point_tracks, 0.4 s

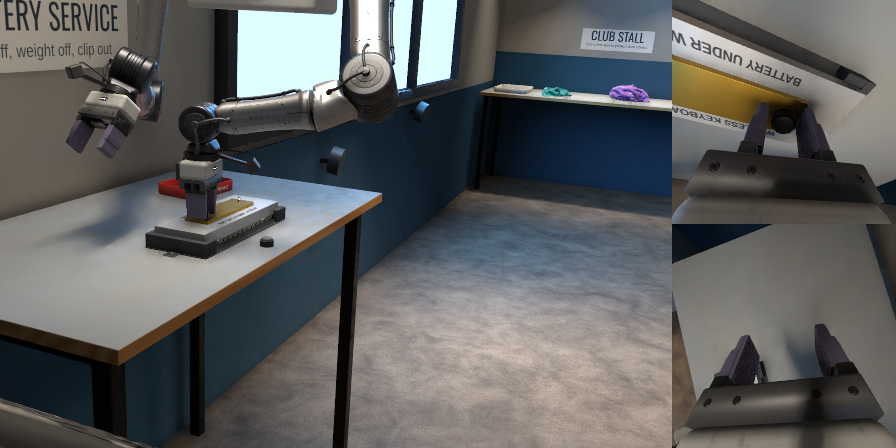R -455 -146 1344, -35 87 -33, -87 -18 46, 70. L -266 -28 1427, -5 96 28, -21 26 -94, 37. Base. Camera 442, 5 -96 -27
0: (119.7, 92.1, 1.384)
1: (107.8, 147.6, 1.323)
2: (73.5, 141.5, 1.364)
10: (200.6, 148.8, 1.394)
11: (194.8, 212.3, 1.401)
12: (205.9, 205.4, 1.454)
base: (0.000, 0.000, 0.000)

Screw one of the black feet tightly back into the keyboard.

0: (119.7, 92.1, 1.384)
1: (107.8, 147.6, 1.323)
2: (73.4, 141.6, 1.364)
10: (200.2, 148.5, 1.394)
11: (207.7, 211.9, 1.407)
12: (192.5, 205.4, 1.447)
